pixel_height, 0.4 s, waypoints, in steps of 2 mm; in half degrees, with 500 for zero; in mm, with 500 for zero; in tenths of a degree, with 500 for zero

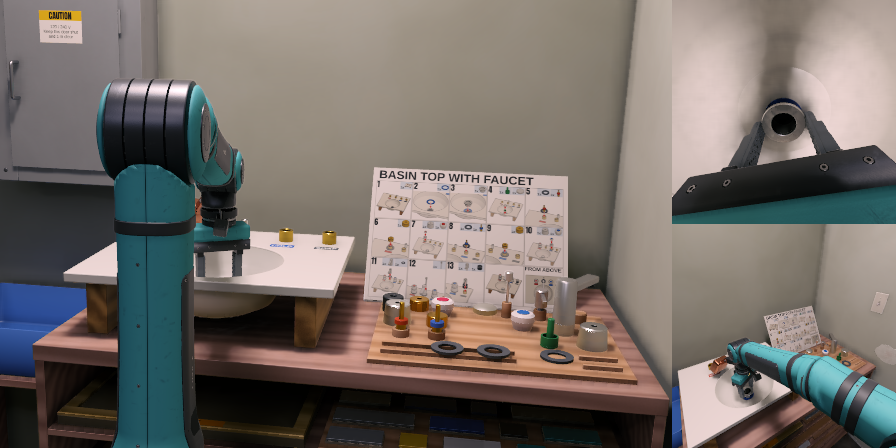R -212 441 1451, 0 100 0, -92 0 -40, 57. Base. Camera 1328, 1 21 98, 100 -3 0

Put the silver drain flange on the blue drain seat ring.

R218285443500500500490
